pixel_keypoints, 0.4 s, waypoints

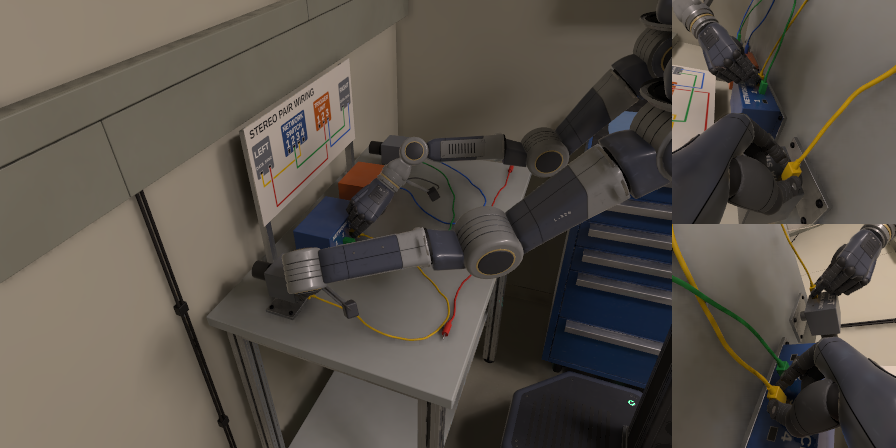R 53 16 1205, -42 58 70, -49 51 -71, 3, tips 17 35 124, 18 61 126, 7 45 63, -10 43 56, -22 42 51. L -63 142 1017, -39 56 73, -51 53 -68, 3, tips 18 -35 124, 16 -60 126, 7 -46 63, -10 -43 56, -22 -42 51. Base. Camera 736, -9 -82 -56

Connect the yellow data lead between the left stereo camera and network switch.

R548454487527495490522504486t499494500i498503499m500500504r500500502l501499501 L495547482470598481476585486t500504500i499496500m500500500r500500500l500500501 B500500500
